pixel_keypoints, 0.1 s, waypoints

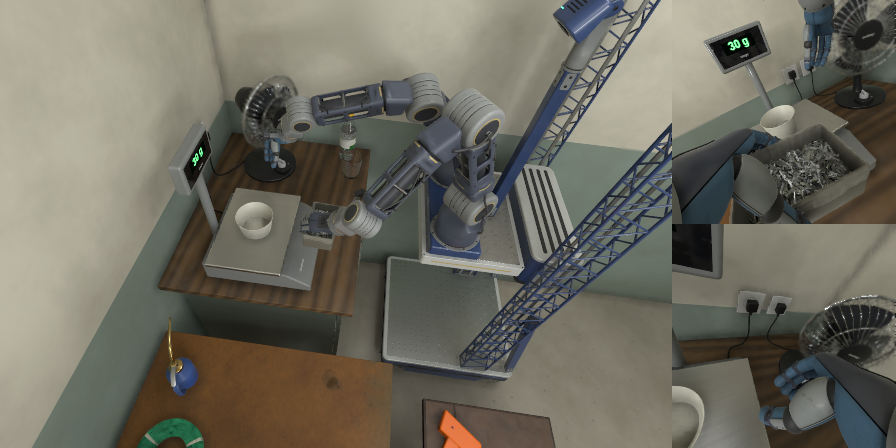R -198 -194 1131, -23 81 54, -49 -58 66, 27, tips 13 19 105, 18 59 105, 4 59 106, -10 59 102. L -40 2 1060, 1 20 98, 99 13 -4, 81, tips 0 8 102, 18 -90 104, 2 -85 106, -13 -95 100. Camera 1946, 5 -62 -78

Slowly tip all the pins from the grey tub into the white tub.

R447325496447389498439376501t500499499i500501500m500501500r500500500 L467470480485496481455489479t497481502i500511503m501520499r500504501
